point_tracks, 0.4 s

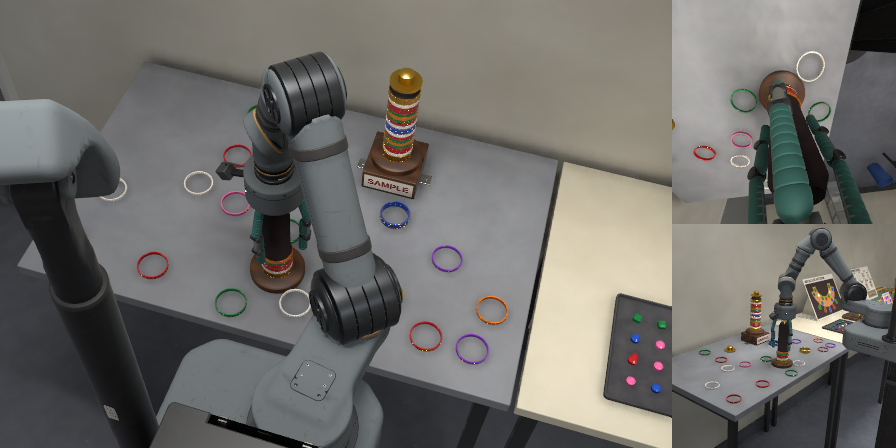R -105 29 1572, -3 59 81, 40 75 -53, 76. Base. Camera 1388, 3 -59 -81
0: (274.5, 198.5, 1.475)
1: (267.0, 219.3, 1.597)
2: (286.3, 260.0, 1.546)
base: (0.000, 0.000, 0.000)

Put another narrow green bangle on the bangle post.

0: (272.5, 167.7, 1.407)
1: (264.8, 192.0, 1.530)
2: (284.9, 233.5, 1.478)
